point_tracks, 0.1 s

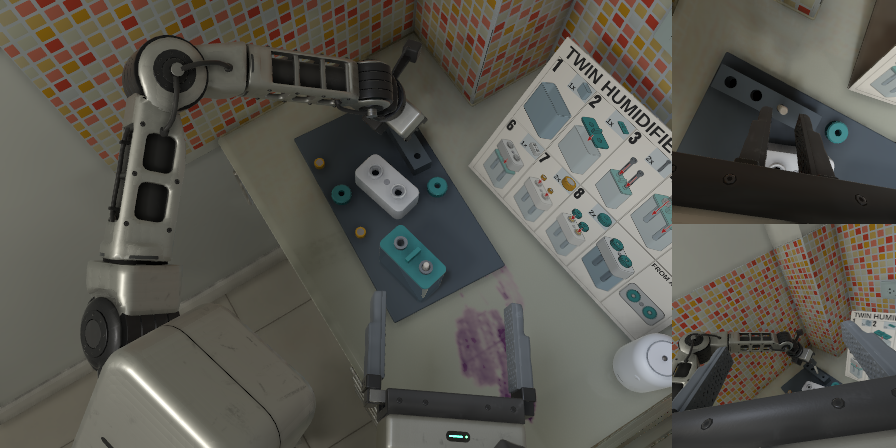R 97 78 566, 5 -90 43, 99 10 9, 110. L 116 -180 1105, 33 6 94, 67 68 -28, 24. Base. Camera 1108, -5 -34 -94
0: (448.7, 457.3, 0.514)
1: (372.3, 305.5, 0.561)
2: (517.5, 318.8, 0.572)
10: (385.1, 100.6, 0.992)
11: (412.4, 125.9, 1.099)
12: (394.1, 109.4, 1.112)
base: (0.000, 0.000, 0.000)

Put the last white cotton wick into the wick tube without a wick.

0: (449.0, 457.1, 0.514)
1: (372.6, 305.4, 0.561)
2: (517.7, 318.6, 0.572)
10: (387.5, 102.5, 1.006)
11: (414.2, 127.3, 1.113)
12: (396.1, 110.9, 1.125)
